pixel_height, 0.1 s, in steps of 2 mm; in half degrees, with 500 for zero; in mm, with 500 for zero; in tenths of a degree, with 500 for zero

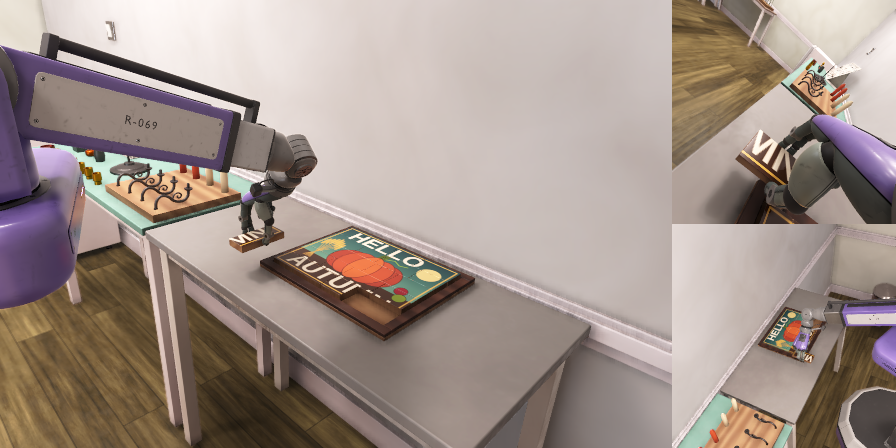R -164 450 967, -2 100 0, -72 -2 69, 47, tips 15 17 122, 23 80 123, 6 78 123, -8 28 65, -17 31 57. Base. Camera 1258, 1 40 92, 100 -2 0

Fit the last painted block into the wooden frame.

R276242404499537499485t500510499i500499500m500491498r500500498l501500501 B500500500
